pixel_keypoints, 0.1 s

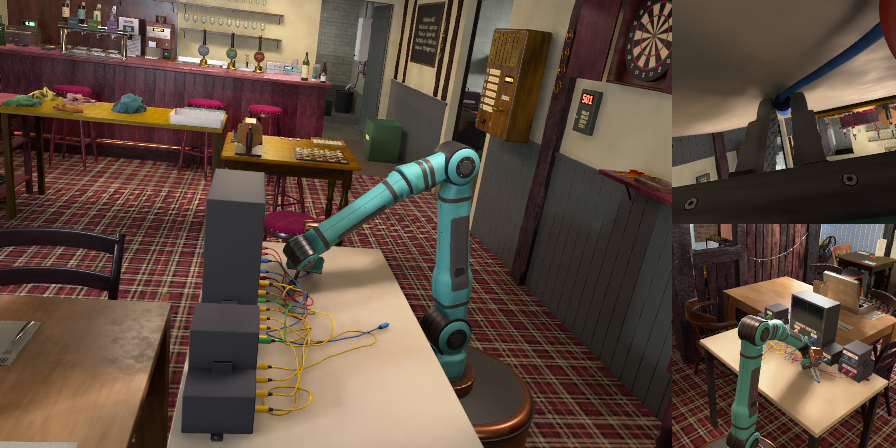R -90 151 1877, 6 30 95, -98 -16 11, 13. Camera 767, 12 -94 -32

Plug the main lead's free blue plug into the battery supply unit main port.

R470544505476561504470560503
